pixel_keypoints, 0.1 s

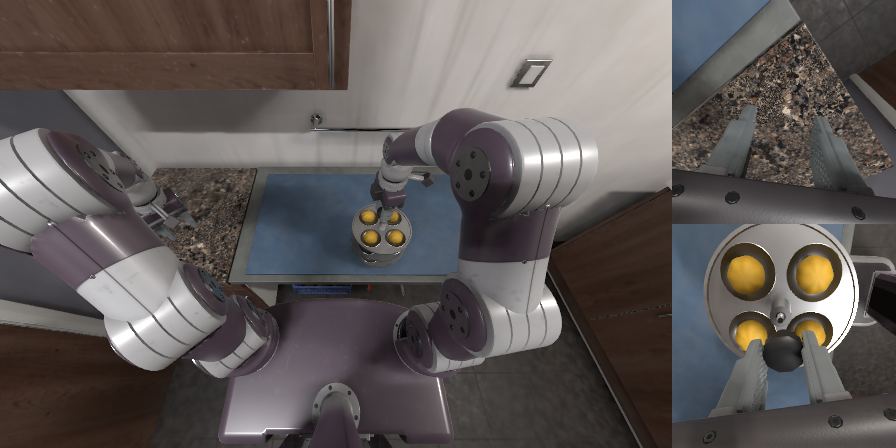R 138 -37 658, 0 53 85, 20 83 -52, 34. L -426 11 617, -5 48 88, -75 56 -36, 50. Base. Head 0 57. Camera 1659, 0 -54 -84

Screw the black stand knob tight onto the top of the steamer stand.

R554438501543470498547488506 L317468499 B500500500 E501500
